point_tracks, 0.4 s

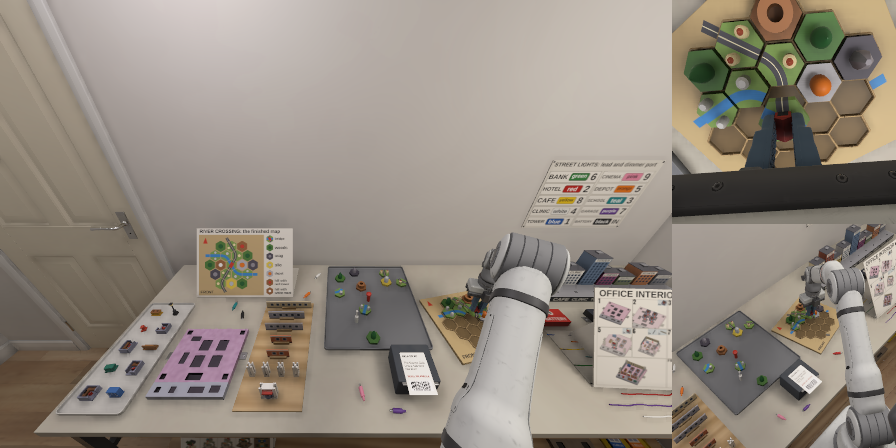R 528 316 839, 0 87 50, 95 15 -26, 15. Base. Camera 770, 0 -87 -50
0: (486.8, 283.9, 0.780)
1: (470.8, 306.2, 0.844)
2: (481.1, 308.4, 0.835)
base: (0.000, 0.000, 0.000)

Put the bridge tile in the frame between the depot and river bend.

0: (484.1, 289.6, 0.793)
1: (470.6, 311.6, 0.856)
2: (476.6, 313.0, 0.850)
